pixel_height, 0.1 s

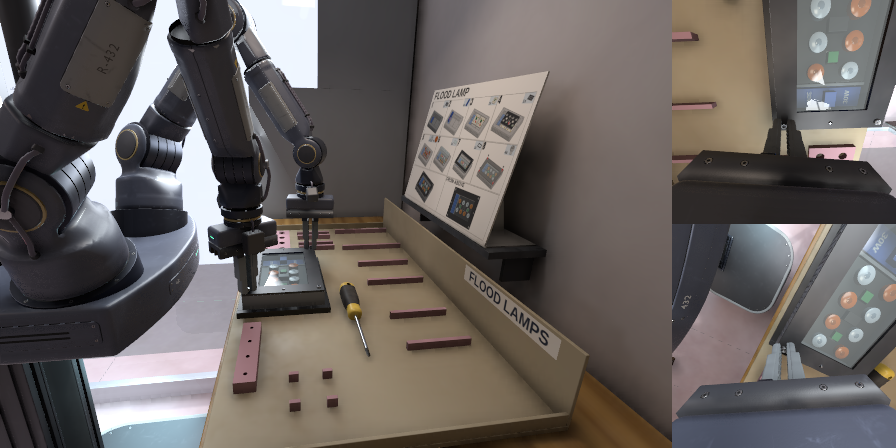R -159 299 565, 0 100 0, 74 0 67, 8. L -58 299 787, 0 100 0, -100 0 -3, 8. Base. Camera 365, 1 30 95, 100 -2 0

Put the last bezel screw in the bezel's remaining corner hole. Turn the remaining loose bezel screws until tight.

R246284066499563500492 L309243065500562500492
